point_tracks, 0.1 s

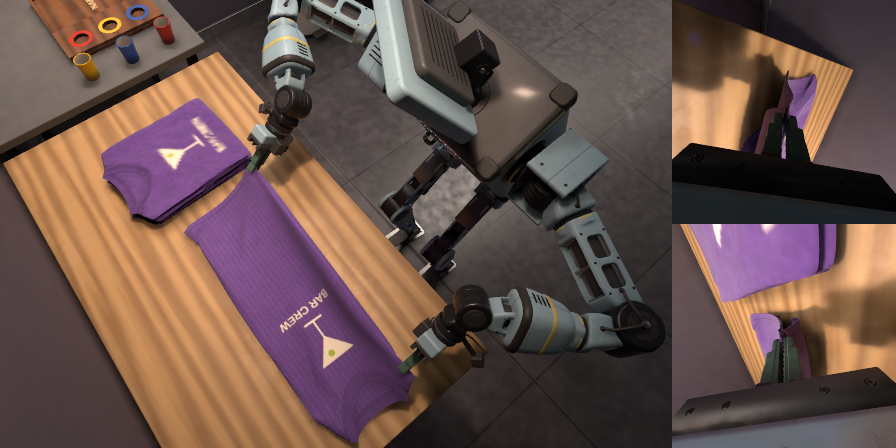R -219 -151 1193, -55 71 45, 55 -10 83, 3. L 153 310 978, -55 70 45, -56 9 -82, 7. Base. Camera 1114, 1 -43 -90
0: (274.8, 130.4, 1.139)
1: (249.6, 166.4, 1.183)
2: (255.8, 166.4, 1.203)
10: (441.6, 333.0, 0.923)
11: (402.5, 367.5, 0.967)
12: (407.7, 363.2, 0.988)
base: (0.000, 0.000, 0.000)

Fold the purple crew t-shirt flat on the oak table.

0: (277.7, 131.2, 1.149)
1: (253.7, 166.8, 1.197)
2: (259.1, 166.7, 1.214)
10: (443.2, 331.6, 0.935)
11: (404.9, 365.5, 0.980)
12: (410.3, 361.1, 1.002)
